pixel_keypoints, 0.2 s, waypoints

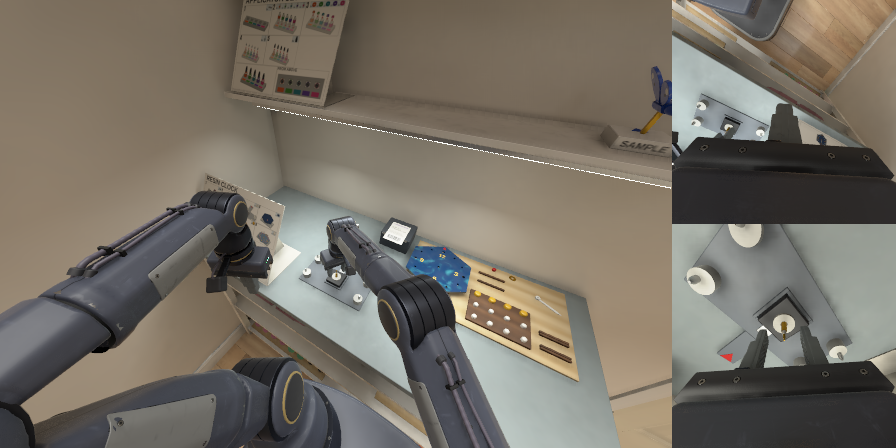R 2 163 784, -7 66 75, -90 28 -33, 42. L -191 147 519, 0 74 67, -100 -5 6, 0. Base. Head 32 41. Camera 697, 0 -76 -66

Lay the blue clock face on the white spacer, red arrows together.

R505526465510553469494563469 L428535561435582556443583555 B500500500
